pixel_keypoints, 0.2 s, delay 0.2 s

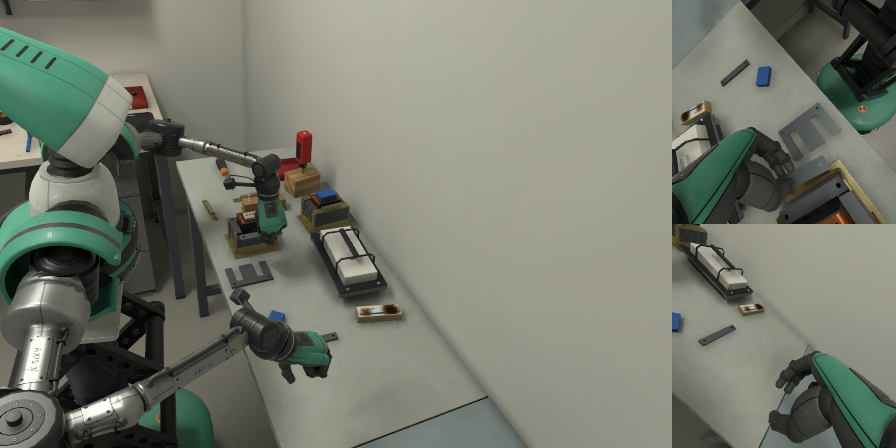R -65 285 979, -9 80 60, 84 -27 48, 30, tips 15 25 124, 24 69 126, 6 70 125, -10 40 66, -22 39 59. L -212 29 1453, -27 43 86, -33 -88 34, 6, tips 15 -36 124, 23 -56 125, 5 -58 124, -10 -43 56, -22 -42 51. Base. Camera 1005, 8 -80 -59

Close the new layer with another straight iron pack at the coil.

R468657500453729498477711501t500500500m500499500r500500500l500500500 L432487503424510502426518504t506470486i498512495m500513494r500500500l501500500 B500500500
